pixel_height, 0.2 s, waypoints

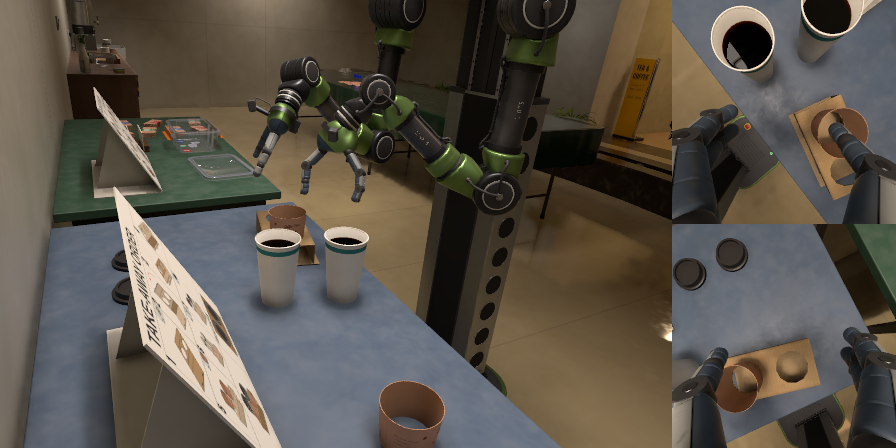R -165 317 1091, -42 91 -4, -10 0 100, 126, tips 0 -72 146, 12 72 146, -12 71 146. L 10 336 959, -8 94 -34, -97 1 25, 100, tips 0 59 145, 12 -58 147, -12 -58 147. Base. Camera 520, 3 39 92, 100 -6 0

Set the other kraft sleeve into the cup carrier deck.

R259161203t500499500i500500500m500500500 L334186204500500500509t500505500i500495500m500495500 B500500500
